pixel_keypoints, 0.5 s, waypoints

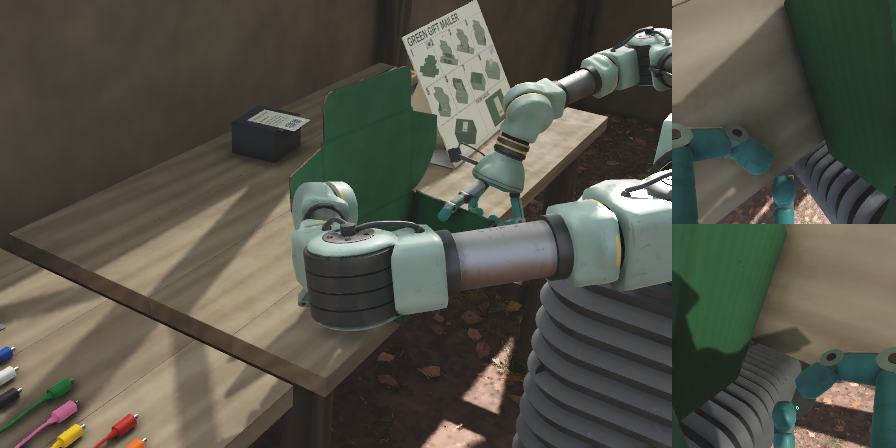R 255 13 1549, -36 91 20, 68 11 73, 84, tips 0 -112 126, 17 10 108, -17 10 108. L 24 135 1304, 17 64 75, 48 -72 51, 84, tips 0 112 126, 16 -9 108, -16 -10 108. Base. Camera 1539, 5 -88 -48

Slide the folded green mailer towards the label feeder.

R663432505621518506651525504t500500500i500499500m500500500 L502574507529607505500681507t500499501i500500500m500500500 B500500500
